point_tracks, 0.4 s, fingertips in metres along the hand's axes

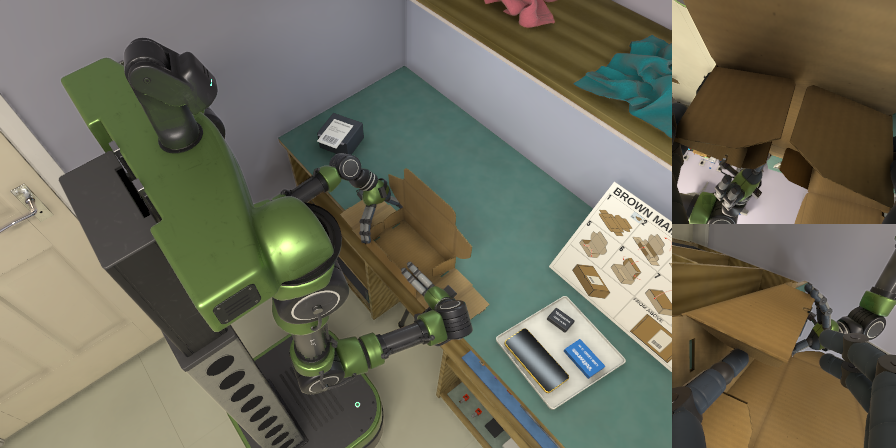R 218 140 1458, -45 -53 72, -56 -46 -69, 61, tips 0 -40 145, 12 38 146, -12 38 146. L 156 15 1584, 32 92 22, 81 -39 43, 126, tips 0 92 134, 12 -83 140, -12 -83 140. Base. Camera 2121, -11 -56 -82
0: (439.9, 301.5, 1.372)
1: (420.7, 279.5, 1.486)
2: (407.2, 268.1, 1.430)
3 thumb: (0.000, -0.040, 0.145)
4 index: (0.012, 0.038, 0.146)
5 middle: (-0.012, 0.038, 0.146)
10: (374.6, 190.6, 1.558)
11: (405.3, 218.5, 1.616)
12: (367.8, 237.8, 1.553)
13 thumb: (0.000, 0.092, 0.134)
14 index: (0.012, -0.083, 0.140)
15 middle: (-0.012, -0.083, 0.140)
base: (0.000, 0.000, 0.000)

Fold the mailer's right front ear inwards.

0: (428.3, 301.1, 1.376)
1: (409.9, 279.0, 1.490)
2: (396.2, 267.7, 1.434)
3 thumb: (0.000, -0.039, 0.146)
4 index: (0.012, 0.038, 0.147)
5 middle: (-0.012, 0.038, 0.147)
10: (374.6, 190.9, 1.558)
11: (405.4, 218.7, 1.616)
12: (367.9, 238.1, 1.553)
13 thumb: (0.000, 0.082, 0.139)
14 index: (0.012, -0.082, 0.140)
15 middle: (-0.012, -0.068, 0.147)
